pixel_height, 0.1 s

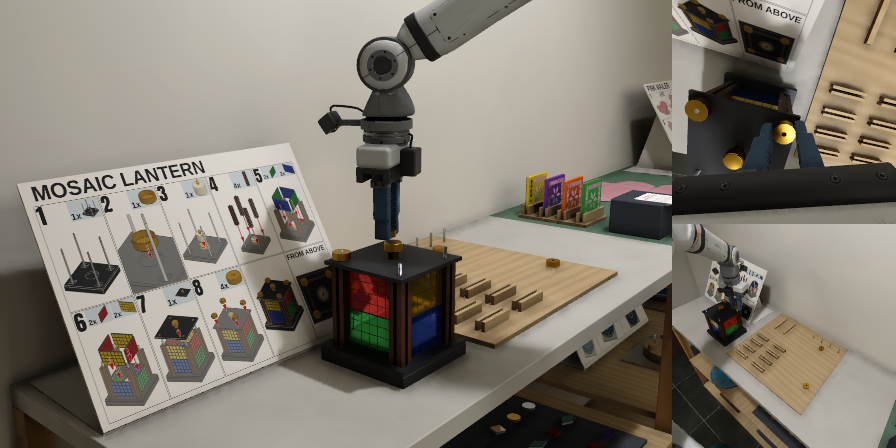R 65 260 1004, 0 100 0, 39 0 92, 24. Camera 423, -1 24 97, 100 2 0

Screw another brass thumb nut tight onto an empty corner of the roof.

R386229159500500500489
